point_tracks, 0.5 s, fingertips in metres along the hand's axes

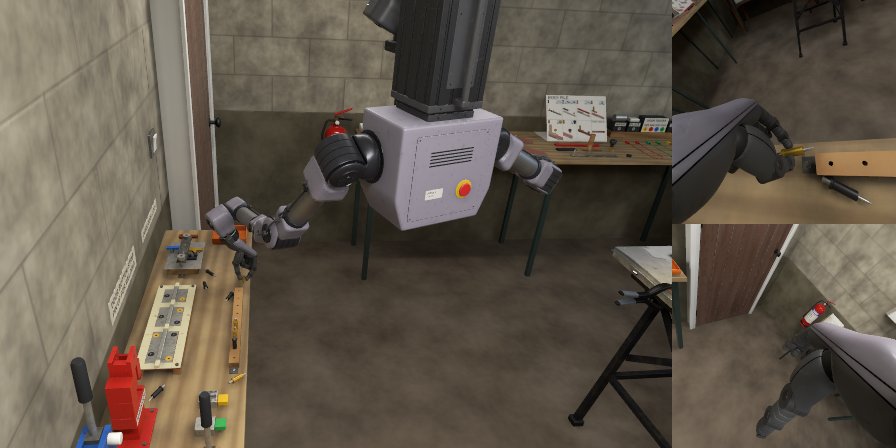R 350 -223 1924, -5 88 46, -46 -43 77, 96, tips 15 -12 123, 26 105 124, 5 106 125, -16 106 122, -40 102 103. L -315 178 1790, -16 97 19, -81 -2 -58, 0, tips 15 -36 123, 21 -58 124, 5 -44 63, -12 -42 56, -27 -39 52. Base. Camera 1892, 5 -88 -46
0: (435.8, 129.9, 1.868)
1: (440.9, 167.4, 1.879)
2: (421.7, 156.4, 1.968)
3 thumb: (0.015, -0.012, 0.123)
4 index: (0.026, 0.105, 0.124)
5 middle: (0.005, 0.106, 0.125)
6 ring: (-0.016, 0.106, 0.122)
7 little: (-0.040, 0.102, 0.103)
10: (246.6, 241.5, 1.767)
11: (239.4, 275.7, 1.784)
12: (244.9, 275.4, 1.796)
13 thumb: (0.015, -0.036, 0.123)
14 index: (0.021, -0.058, 0.124)
15 middle: (0.005, -0.044, 0.063)
16 ring: (-0.012, -0.042, 0.056)
17 little: (-0.027, -0.039, 0.052)
base: (0.000, 0.000, 0.000)

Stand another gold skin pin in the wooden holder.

0: (435.7, 129.9, 1.868)
1: (440.8, 167.4, 1.879)
2: (421.6, 156.4, 1.968)
10: (251.8, 246.6, 1.788)
11: (239.3, 279.3, 1.742)
12: (242.8, 281.2, 1.758)
13 thumb: (0.016, -0.039, 0.122)
14 index: (0.021, -0.054, 0.123)
15 middle: (0.005, -0.045, 0.063)
17 little: (-0.027, -0.040, 0.051)
